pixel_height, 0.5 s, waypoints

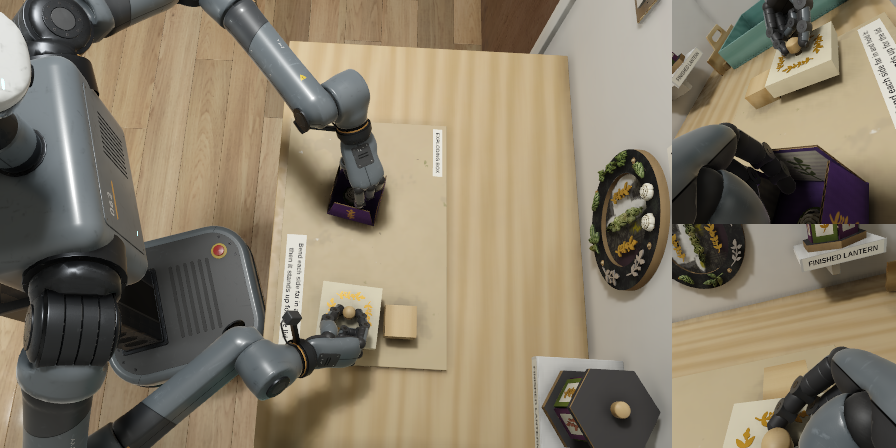R 39 1103 162, 19 68 71, 92 13 -37, 10, tips 16 26 123, 25 60 125, 6 45 65, -13 42 58. L 54 1118 421, 0 100 1, -40 -1 91, 28, tips 17 -16 124, 26 -77 125, 6 -44 75, -13 -40 67. Base. Camera 1181, 1 96 29, 100 -1 0

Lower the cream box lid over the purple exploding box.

R350266128499499500490t502511498i499489497m500500499r500501499 L357150133494491508499t500500500i500500500m500500500r500500500 B500500501
